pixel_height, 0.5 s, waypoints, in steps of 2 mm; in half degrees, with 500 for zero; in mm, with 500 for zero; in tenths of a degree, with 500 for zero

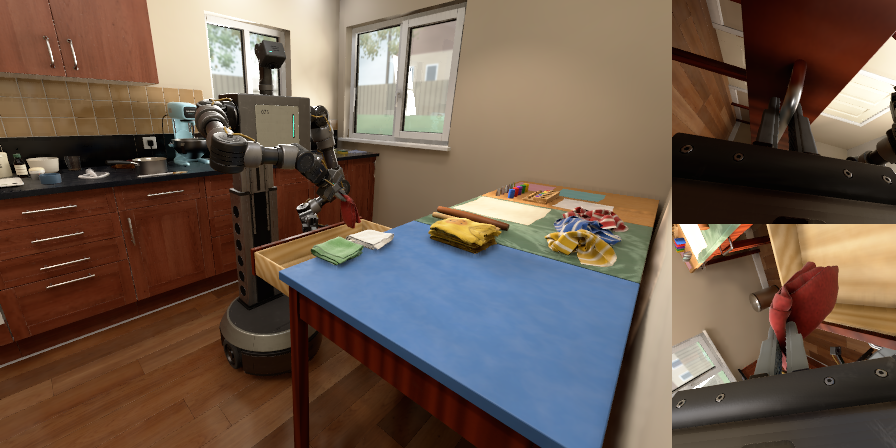R 37 312 1230, 58 62 53, -46 78 -42, 7. L -78 509 1286, 25 10 -96, 7 -99 -8, 12. Base. Camera 1266, 1 33 94, 100 -2 0

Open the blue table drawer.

R354203457502496498493 L315236379501500499488
